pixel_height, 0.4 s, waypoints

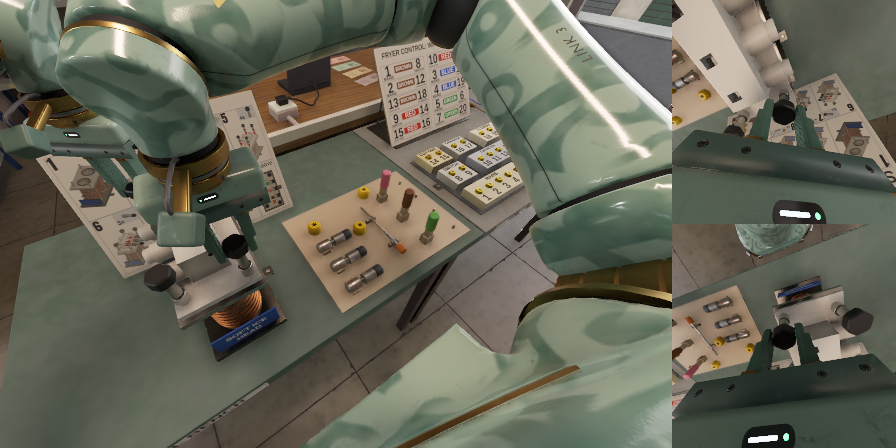R -131 273 193, 0 100 0, -88 0 -48, 30. L -312 272 302, 1 100 -1, -100 1 7, 29. Base. Camera 516, 0 76 65, 100 0 0

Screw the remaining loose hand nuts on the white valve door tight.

R234245243500559500490 L135187245501559500491 B500500500
